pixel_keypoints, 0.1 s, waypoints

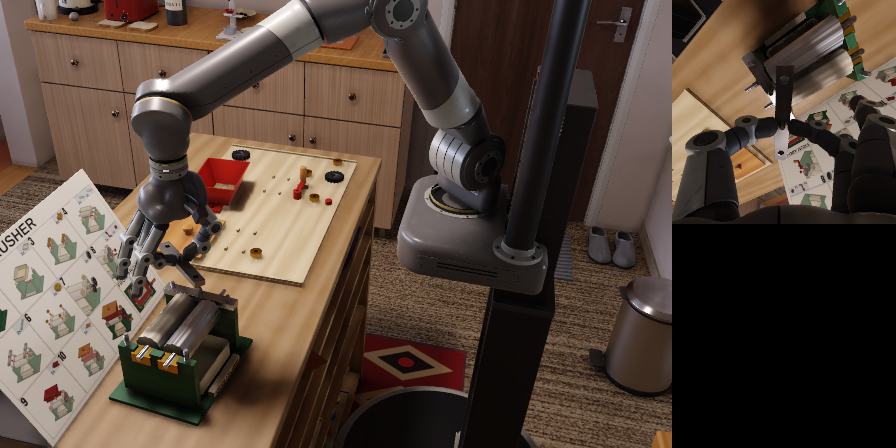R -274 63 1167, -3 84 54, -80 30 -52, 12, tips 0 -20 159, 30 94 177, 0 15 161, -30 95 176. Base. Camera 877, 4 -85 -53

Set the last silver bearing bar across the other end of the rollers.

R317512421330600424322610425t500512492i500502499m500482489r500500500 B500500500
